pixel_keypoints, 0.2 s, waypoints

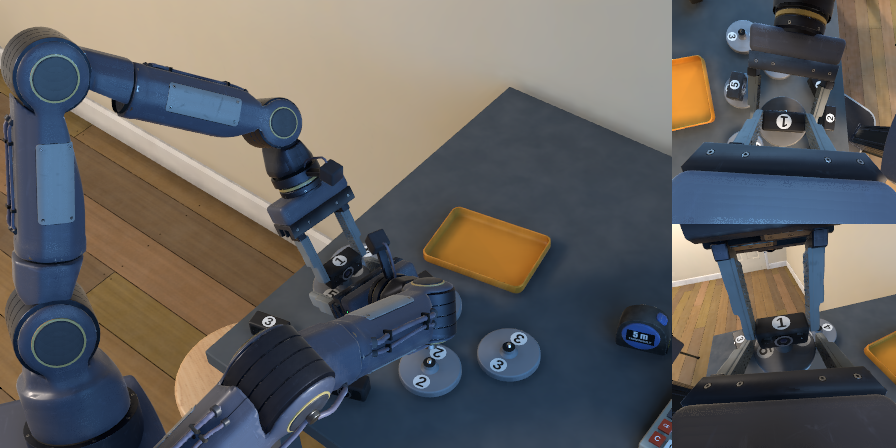R 13 83 1613, -47 -12 88, 80 -48 36, 89. L 5 53 1590, 42 85 32, -75 52 -41, 59. Camera 2162, -11 -70 -70

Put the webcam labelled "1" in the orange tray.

R549608500482609502534562498 L458458492492578498513531502
